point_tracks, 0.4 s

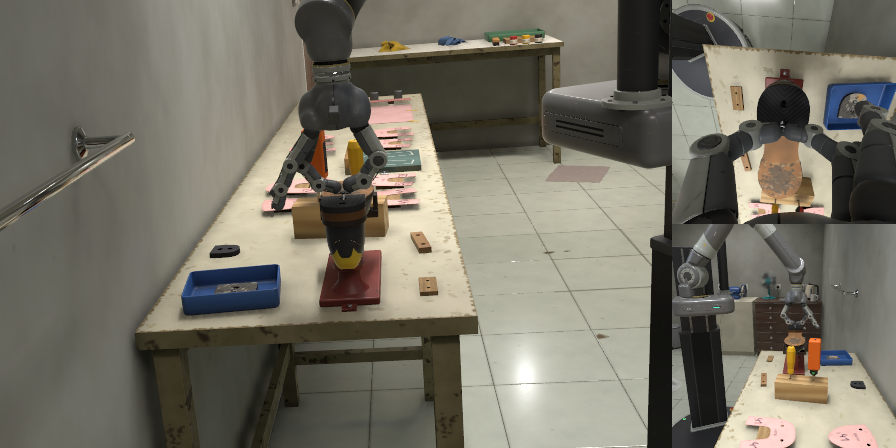R 9 -54 1379, 8 96 28, -100 6 7, 1, tips 0 -15 158, 30 100 174, 0 9 160, -30 109 169. Base. Camera 518, -8 -96 -28
0: (334.2, 115.9, 1.345)
1: (346.9, 189.3, 1.378)
2: (333.8, 190.2, 1.380)
3: (0.000, -0.015, 0.158)
4: (0.030, 0.100, 0.174)
5: (0.000, 0.009, 0.160)
6: (-0.030, 0.109, 0.169)
base: (0.000, 0.000, 0.000)

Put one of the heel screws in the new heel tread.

0: (334.2, 117.3, 1.346)
1: (346.5, 190.7, 1.379)
2: (334.2, 191.5, 1.380)
3: (0.000, -0.011, 0.156)
5: (0.000, 0.004, 0.158)
6: (-0.030, 0.111, 0.168)
